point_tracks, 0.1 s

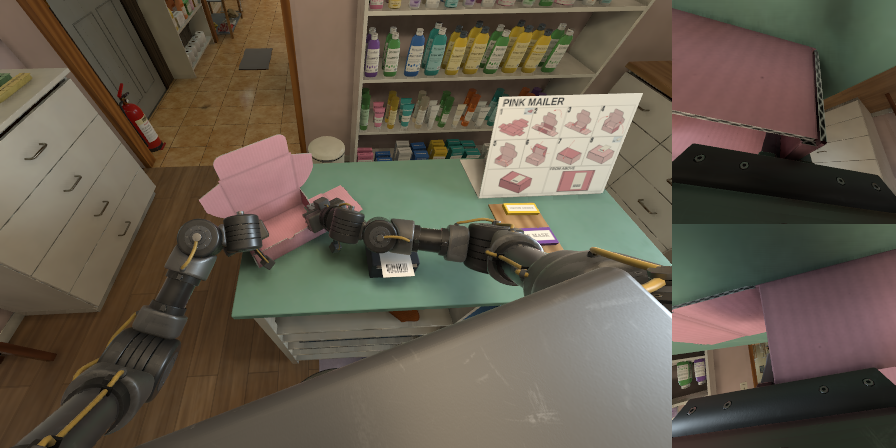R -72 -48 789, -46 -25 85, -83 45 -32, 3. L -257 48 750, -30 13 95, -83 45 -32, 10. Base. Camera 659, 0 -59 -81
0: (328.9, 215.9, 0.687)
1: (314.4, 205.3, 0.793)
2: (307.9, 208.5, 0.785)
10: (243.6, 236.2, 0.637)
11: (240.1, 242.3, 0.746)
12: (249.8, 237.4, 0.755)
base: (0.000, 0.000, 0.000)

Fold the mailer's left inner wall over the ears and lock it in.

0: (328.7, 215.7, 0.689)
1: (313.8, 205.4, 0.794)
2: (308.1, 208.2, 0.787)
10: (244.6, 239.3, 0.649)
11: (241.3, 245.0, 0.758)
12: (250.0, 240.6, 0.767)
